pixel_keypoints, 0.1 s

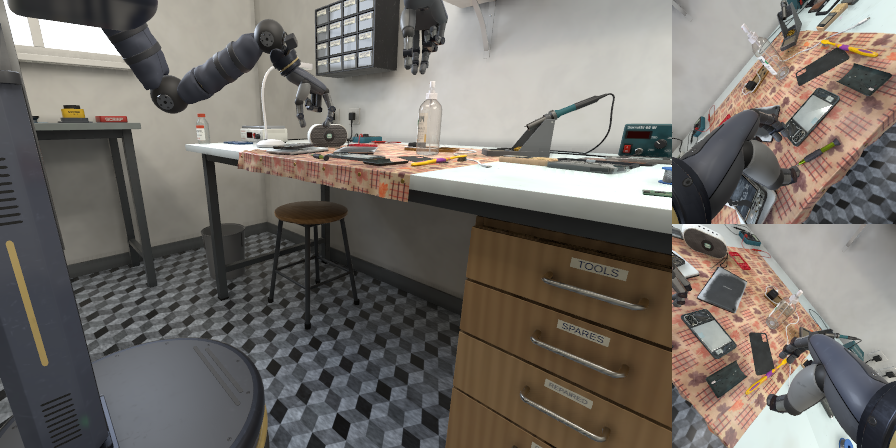R 161 -327 699, 0 96 29, 47 -26 84, 60, tips 15 9 124, 24 84 126, 6 84 125, -10 40 66, -21 39 59. L -56 -268 895, 0 96 29, -90 13 -41, 49, tips 15 -15 124, 24 -79 125, 6 -80 125, -9 -40 66, -21 -39 59. Base. Camera 856, 0 -96 -29

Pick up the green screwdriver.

R581162500t500500500i500500499m500500500r500500500l500500500 L477302515470374520486374509t500488500i500512500m500512500r500500500l500500500 B500500500
